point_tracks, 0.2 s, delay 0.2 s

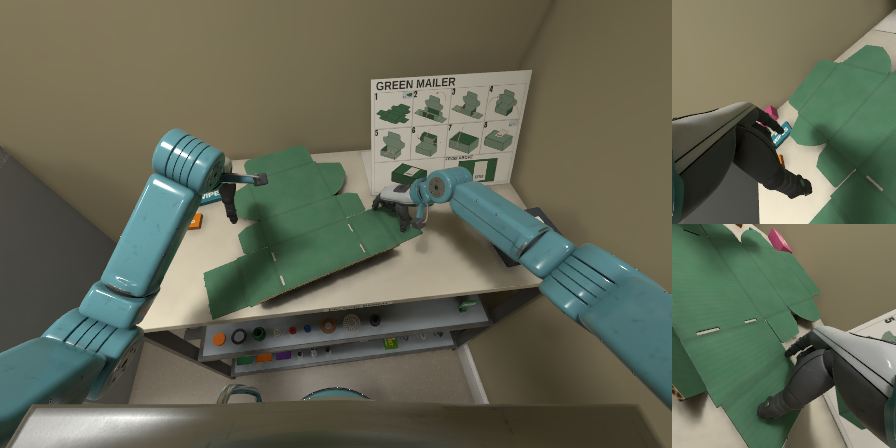R 143 -16 759, 1 59 81, -69 -58 43, 56, tips 14 0 125, 15 98 125, 6 43 73. L -221 -51 597, -6 60 80, 29 78 -56, 56, tips 15 2 124, 15 -95 125, 6 -44 74. Base. Head 0 54. Camera 624, 0 -58 -81
0: (395.7, 186.0, 0.661)
1: (399.4, 225.2, 0.743)
2: (377.6, 209.0, 0.775)
3: (0.014, 0.000, 0.125)
4: (0.015, 0.098, 0.125)
5: (0.006, 0.043, 0.073)
10: (214.0, 153.9, 0.501)
11: (231.8, 212.5, 0.576)
12: (228.8, 186.2, 0.618)
13: (0.015, 0.002, 0.124)
14: (0.015, -0.095, 0.125)
15: (0.006, -0.044, 0.074)
base: (0.000, 0.000, 0.000)
head: (-0.001, 0.950)

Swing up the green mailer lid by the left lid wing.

0: (397.9, 188.6, 0.659)
1: (401.9, 228.2, 0.740)
2: (378.3, 210.4, 0.774)
3: (0.015, -0.006, 0.124)
4: (0.015, 0.099, 0.125)
5: (0.006, 0.043, 0.072)
10: (193.4, 155.4, 0.513)
11: (212.3, 212.9, 0.587)
12: (208.9, 186.8, 0.629)
13: (0.016, 0.004, 0.124)
14: (0.015, -0.098, 0.125)
15: (0.006, -0.044, 0.075)
